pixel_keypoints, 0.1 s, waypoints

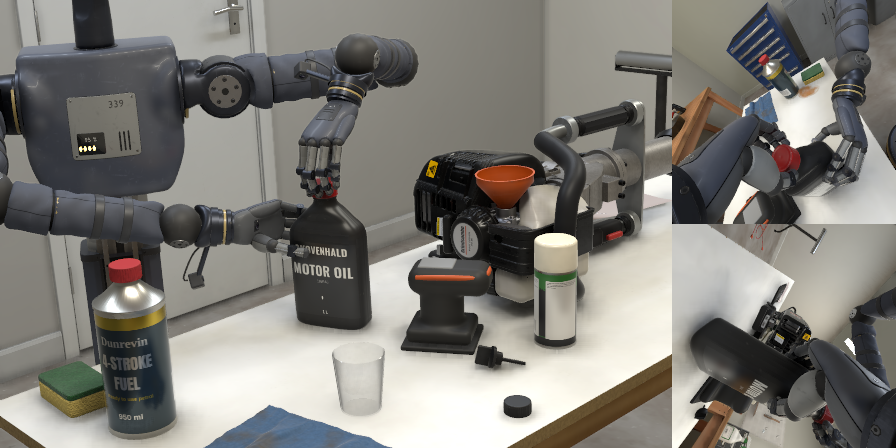R -41 36 1877, 88 26 -40, 46 -30 83, 56, tips 15 15 125, 21 87 128, 4 84 125, -12 85 122, -27 88 109. L -23 -65 1833, 6 95 31, 54 -29 79, 36, tips 15 -21 124, 22 -72 126, 4 -73 125, -12 -67 121, -27 -68 109. Camera 740, -5 -95 -30

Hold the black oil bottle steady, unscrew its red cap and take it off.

R414503499466540503483523496t499524495i500497500m501481495r500497500l500500500 L481334499486435498482445500t502482496i499510498m500507498r500499500l500500500
